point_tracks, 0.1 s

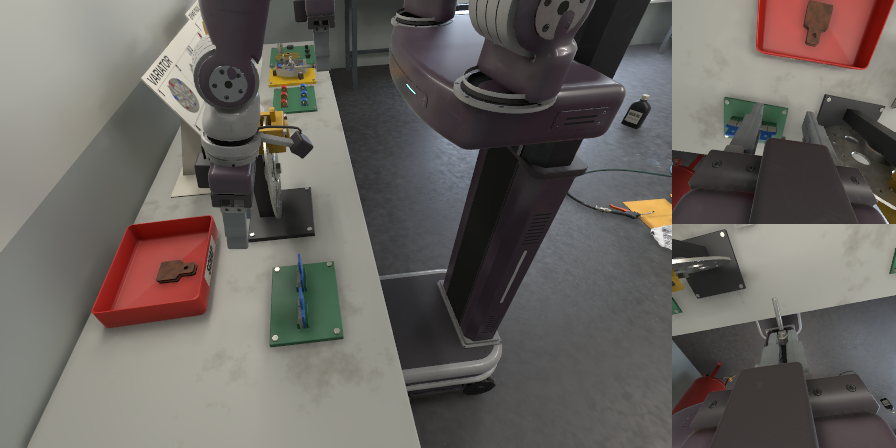R -27 -326 709, 4 73 68, -10 -67 73, 12. L -144 2 524, -11 74 66, -11 -67 73, 56. Base. Camera 1303, -4 -73 -68
0: (317.1, -8.3, 0.628)
1: (322.3, 64.4, 0.697)
2: (321.2, 59.1, 0.721)
10: (232.1, 154.6, 0.444)
11: (240.8, 208.3, 0.552)
12: (236.4, 242.5, 0.496)
base: (0.000, 0.000, 0.000)

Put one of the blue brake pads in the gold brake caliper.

0: (317.1, -8.4, 0.628)
1: (322.0, 63.3, 0.702)
2: (321.3, 60.0, 0.717)
10: (263.2, 158.4, 0.439)
11: (274.6, 211.8, 0.548)
12: (273.8, 246.5, 0.492)
